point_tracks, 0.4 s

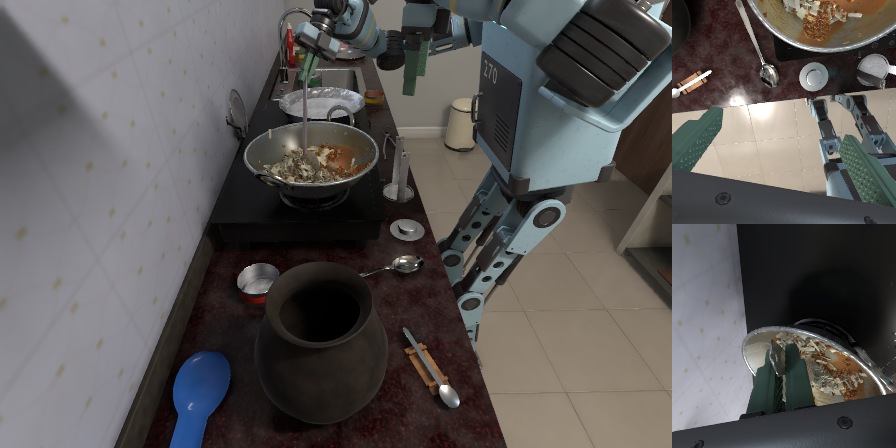R -84 -393 988, -34 93 12, 79 22 58, 5. L 145 -268 672, 1 79 62, 33 -58 74, 108. Base. Camera 1453, -1 -78 -62
0: (318.9, 32.8, 0.974)
1: (300.0, 75.1, 0.981)
2: (307.8, 79.2, 0.996)
10: (422.9, 1.0, 0.598)
11: (419.8, 67.6, 0.719)
12: (407.7, 87.9, 0.625)
base: (0.000, 0.000, 0.000)

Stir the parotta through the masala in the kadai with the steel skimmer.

0: (312.4, 16.9, 0.937)
1: (292.6, 60.8, 0.945)
2: (299.2, 64.6, 0.957)
10: (423.1, 0.8, 0.598)
11: (419.8, 67.4, 0.719)
12: (407.7, 87.7, 0.625)
